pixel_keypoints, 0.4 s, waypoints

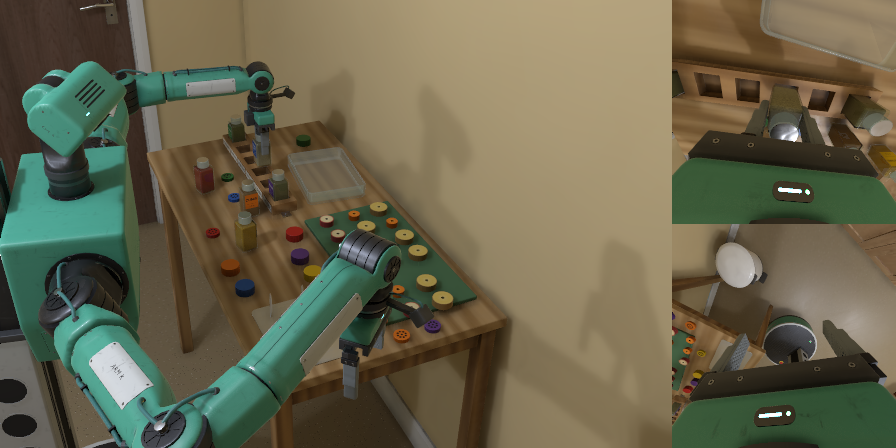R 45 223 1238, -1 83 55, -37 51 -78, 110. L -209 -220 2221, -1 83 56, 37 52 -77, 44. Base. Camera 1154, 1 -83 -55

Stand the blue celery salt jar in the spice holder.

R530621500 L425329501430392502424381498 B500500500
